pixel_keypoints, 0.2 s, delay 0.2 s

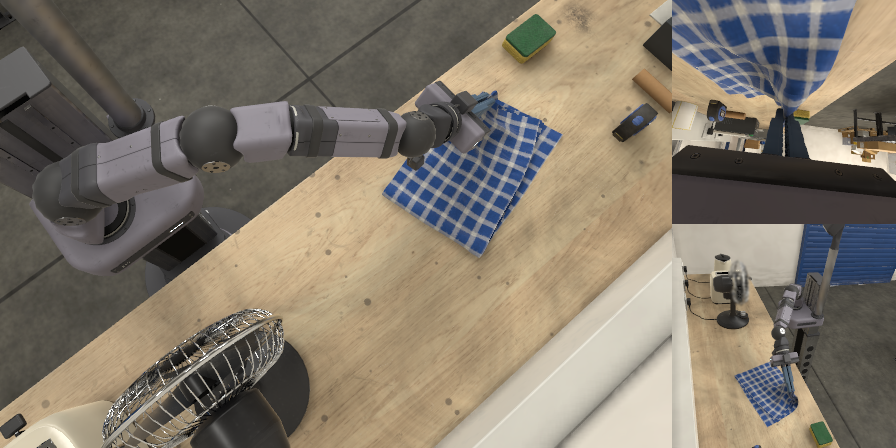R 293 -240 946, 63 -36 69, -64 -74 20, 4. Camera 926, 0 -26 -97

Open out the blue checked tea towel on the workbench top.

R616334528646321527640312526
